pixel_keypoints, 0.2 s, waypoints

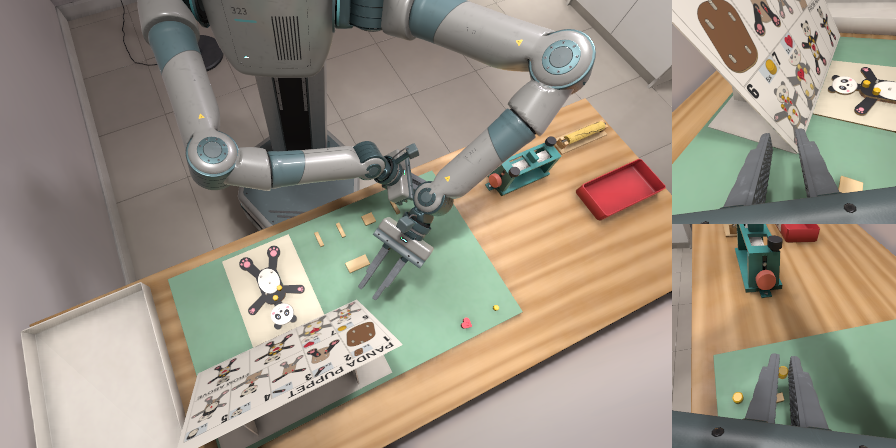R 260 -82 1059, 73 25 64, 3 92 -40, 13. L 82 155 924, -51 81 30, -78 -58 23, 30. Base. Camera 1005, 1 -39 -92

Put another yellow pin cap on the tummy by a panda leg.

R544444475573460474573471479 L586535504553591499572607502 B500500500
